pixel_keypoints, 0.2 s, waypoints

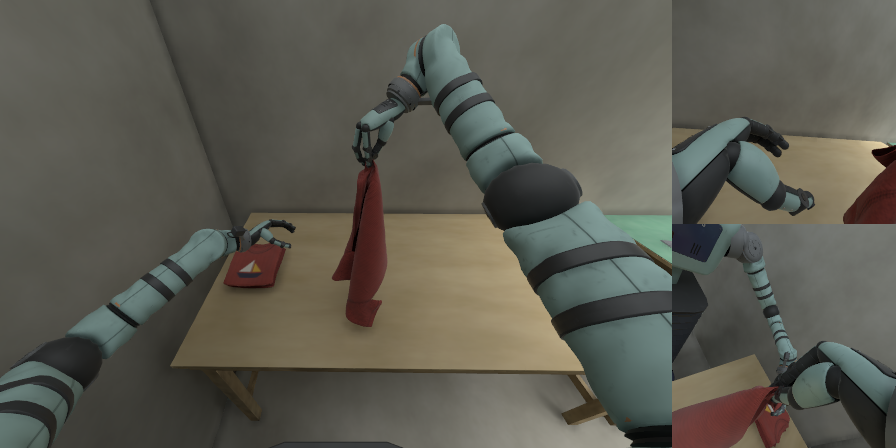R 65 -126 451, -10 81 58, -93 13 -34, 0, tips 10 37 104, 18 39 104, 3 42 106. L -135 36 650, 90 33 27, -1 66 -75, 55, tips 12 -6 105, 18 -73 105, 3 -74 105. Base. Head 0 36. Camera 683, 0 -78 -62

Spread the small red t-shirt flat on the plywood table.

R543303496535405498527406497t508535479i497478487m501487492 L412497502451532496456502507t500501500i500500500m500500500 B500500500
